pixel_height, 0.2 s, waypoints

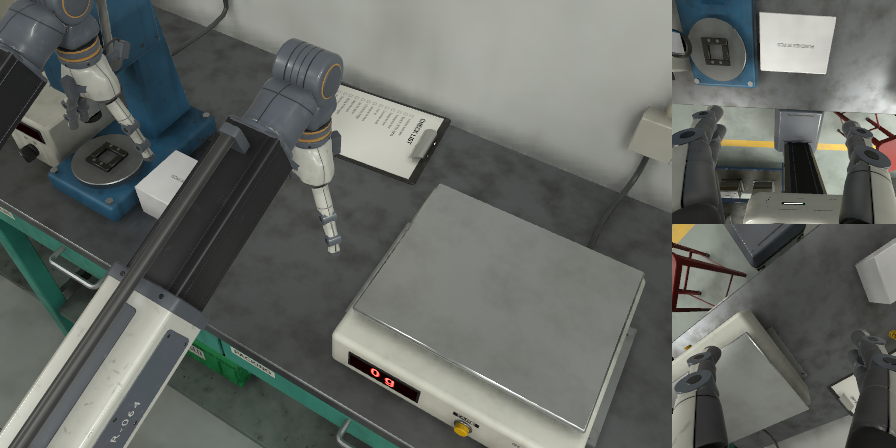R -35 703 590, -2 100 -3, -46 1 89, 126, tips 0 -79 143, 12 79 143, -12 79 143. L -351 683 727, 0 100 0, 85 0 -53, 126, tips 0 75 145, 12 -74 147, -12 -74 147. Camera 961, 1 78 63, 100 -1 0

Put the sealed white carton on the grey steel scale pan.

R268191230498533510500t500497498i500503499m500503499 L087143266500500500500
